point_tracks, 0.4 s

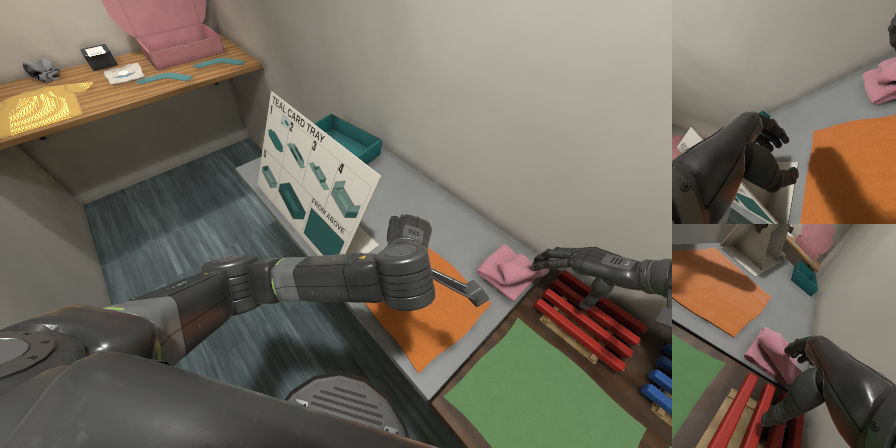R 498 135 603, -4 56 83, -61 -67 42, 96, tips 15 -8 124, 21 106 124, 4 106 125, -13 103 121, -28 101 104. L 151 53 575, 3 36 93, -38 87 -32, 40, tips 15 -19 124, 21 -74 125, 4 -75 125, -13 -75 121, -27 -76 109. Base. Head 14 52. Camera 1442, 0 -61 -79
0: (606.6, 259.7, 0.504)
1: (586.1, 304.8, 0.579)
2: (535.6, 264.8, 0.628)
3: (0.015, -0.008, 0.124)
4: (0.021, 0.106, 0.124)
5: (0.004, 0.106, 0.125)
6: (-0.013, 0.103, 0.121)
7: (-0.028, 0.101, 0.104)
10: (421.8, 228.8, 0.463)
11: (402.3, 261.1, 0.565)
12: (410.6, 235.6, 0.584)
13: (0.015, -0.019, 0.124)
14: (0.021, -0.074, 0.125)
15: (0.004, -0.075, 0.125)
16: (-0.013, -0.075, 0.121)
17: (-0.027, -0.076, 0.109)
base: (0.000, 0.000, 0.000)
head: (0.245, 0.909)

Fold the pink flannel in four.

0: (610.5, 263.7, 0.502)
1: (589.5, 308.5, 0.577)
2: (538.6, 268.1, 0.626)
3: (0.015, -0.012, 0.123)
4: (0.020, 0.106, 0.123)
5: (0.005, 0.110, 0.125)
6: (-0.013, 0.107, 0.121)
7: (-0.029, 0.105, 0.102)
10: (421.8, 228.8, 0.463)
11: (402.3, 261.1, 0.565)
12: (410.6, 235.7, 0.584)
13: (0.015, -0.020, 0.124)
15: (0.004, -0.074, 0.125)
17: (-0.027, -0.077, 0.109)
